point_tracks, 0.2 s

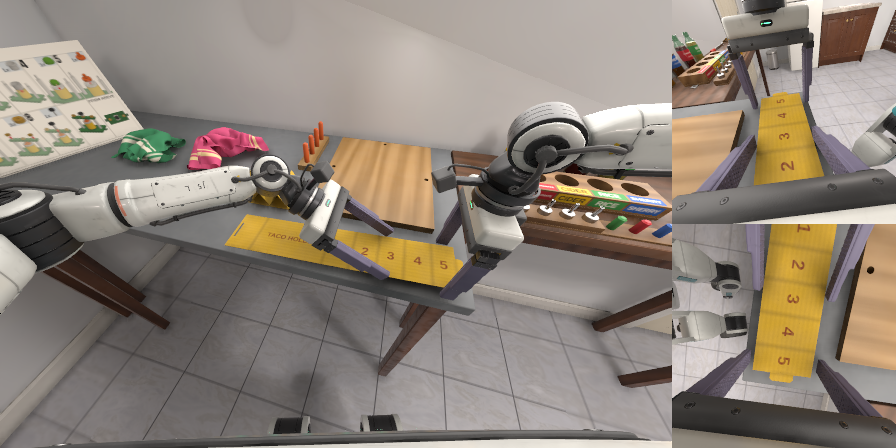R 216 78 439, -5 67 74, 24 -72 66, 116. L 96 53 454, 81 52 27, -24 71 -66, 99. Base. Head -1 47. Camera 398, 0 -68 -74
0: (476.8, 221.8, 0.350)
1: (448.4, 295.0, 0.395)
2: (442.4, 236.7, 0.484)
10: (334.4, 217.9, 0.422)
11: (379.4, 274.2, 0.414)
12: (385.2, 227.7, 0.493)
base: (0.000, 0.000, 0.000)
head: (-0.020, 0.827)

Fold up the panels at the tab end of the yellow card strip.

0: (476.7, 222.0, 0.350)
1: (448.1, 293.9, 0.397)
2: (442.3, 237.4, 0.483)
10: (334.5, 217.8, 0.422)
11: (379.7, 273.1, 0.416)
12: (385.2, 228.4, 0.491)
head: (-0.018, 0.826)
